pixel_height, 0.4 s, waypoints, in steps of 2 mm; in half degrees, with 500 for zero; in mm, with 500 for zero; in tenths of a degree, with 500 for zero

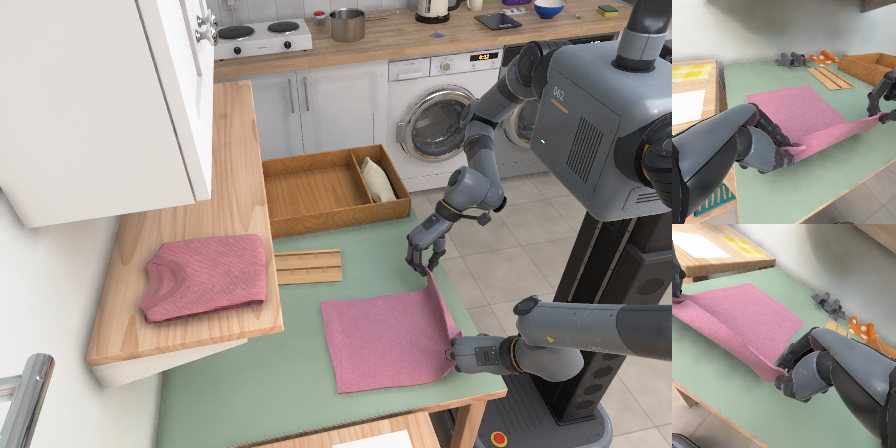R 183 819 802, 5 99 -14, -96 1 -28, 0, tips 17 41 122, 25 59 125, 6 56 123, -14 42 56. L 221 824 580, -1 79 61, 100 -5 7, 0, tips 17 -39 124, 24 -53 125, 6 -51 125, -14 -43 56. Base. Camera 1699, -3 64 77, 100 5 0

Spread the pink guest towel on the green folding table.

R418267442508503474500t502514494i499491497m500494497r500499500 L455348439501498475500t503476490i499514494m500510495r500501500 B500500500
